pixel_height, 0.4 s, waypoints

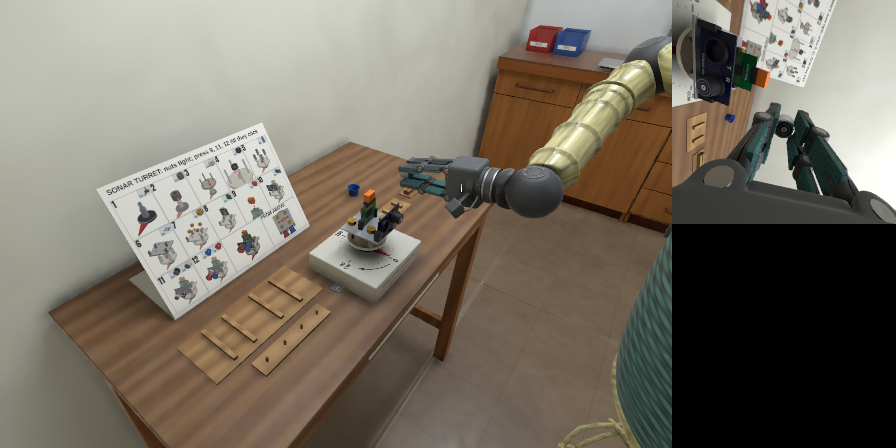R 157 387 701, -75 19 64, -17 -98 10, 21. Base. Camera 648, 0 59 81, 100 0 0

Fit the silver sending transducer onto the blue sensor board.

R408215196511490519479 B500500500
